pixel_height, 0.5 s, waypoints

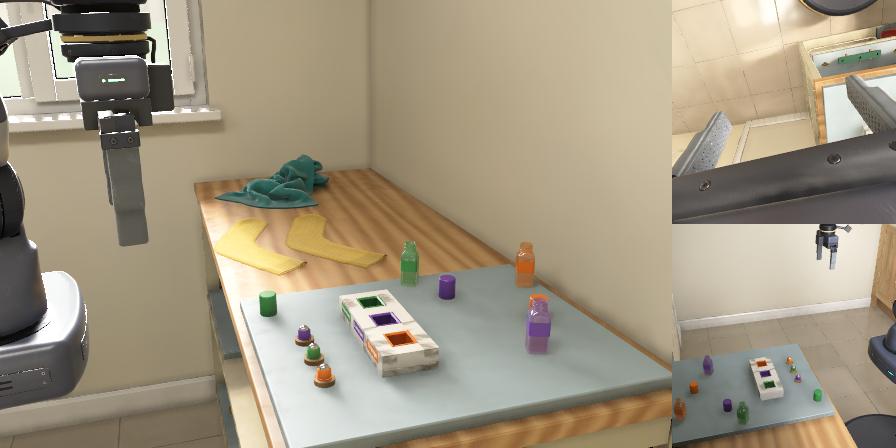R -175 146 504, 0 100 0, -37 0 93, 110. Base. Camera 497, -1 31 95, 100 2 0

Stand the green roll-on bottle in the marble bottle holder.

R125207351 B568483438
